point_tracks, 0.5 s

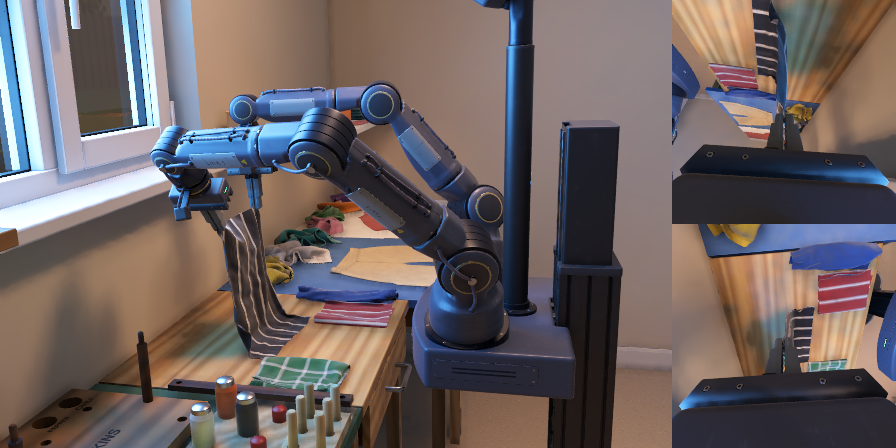R -191 -49 1582, 8 97 22, 97 -2 -26, 2. L -244 0 1376, 22 60 77, -96 2 26, 2. Base. Camera 1353, -4 -97 -23
0: (249.8, 152.5, 1.556)
1: (250.9, 202.7, 1.585)
2: (259.5, 202.4, 1.579)
10: (195.3, 185.8, 1.284)
11: (212.6, 223.1, 1.379)
12: (222.5, 222.9, 1.373)
base: (0.000, 0.000, 0.000)

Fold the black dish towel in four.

0: (238.9, 164.5, 1.570)
1: (237.4, 213.9, 1.600)
2: (247.2, 214.0, 1.594)
10: (182.5, 200.1, 1.297)
11: (197.7, 235.6, 1.394)
12: (208.8, 236.0, 1.387)
